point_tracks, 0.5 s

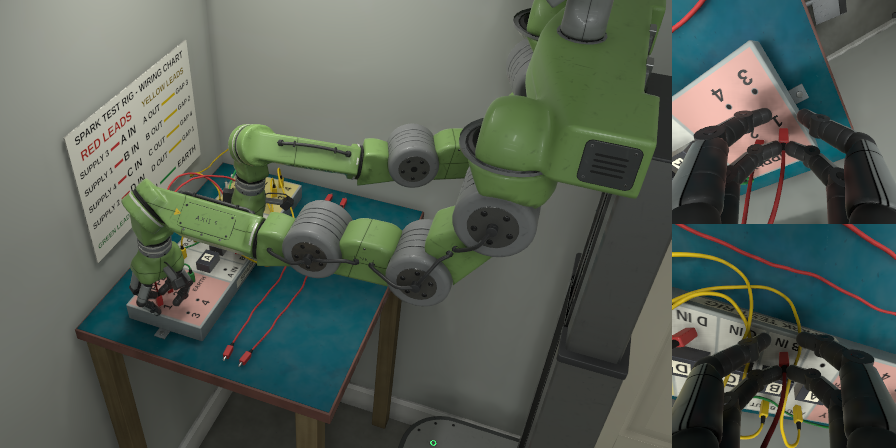R -193 40 1539, -14 76 64, -3 64 -77, 24, tips 18 -20 147, 18 20 147, -18 9 141, -18 -9 141. L -340 146 1407, -9 70 71, -79 38 -47, 25, tips 18 20 146, 18 -20 147, -18 -9 142, -18 9 142. Base. Camera 1092, 2 -77 -64
0: (248.1, 197.7, 1.462)
1: (246.0, 234.8, 1.556)
2: (243.4, 248.5, 1.522)
3: (0.018, -0.020, 0.147)
4: (0.018, 0.020, 0.147)
5: (-0.018, 0.009, 0.141)
6: (-0.018, -0.009, 0.141)
10: (155.9, 256.7, 1.323)
11: (151.0, 302.8, 1.397)
12: (171.7, 293.0, 1.418)
13: (0.018, 0.020, 0.146)
14: (0.018, -0.020, 0.147)
15: (-0.018, -0.009, 0.142)
16: (-0.018, 0.009, 0.142)
base: (0.000, 0.000, 0.000)

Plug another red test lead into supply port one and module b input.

0: (245.0, 195.5, 1.460)
1: (244.7, 233.1, 1.553)
2: (242.2, 246.7, 1.519)
5: (-0.018, -0.005, 0.136)
6: (-0.018, 0.005, 0.136)
10: (153.3, 253.9, 1.321)
11: (149.7, 301.0, 1.394)
12: (170.4, 291.1, 1.415)
15: (-0.018, 0.005, 0.137)
16: (-0.018, -0.004, 0.137)
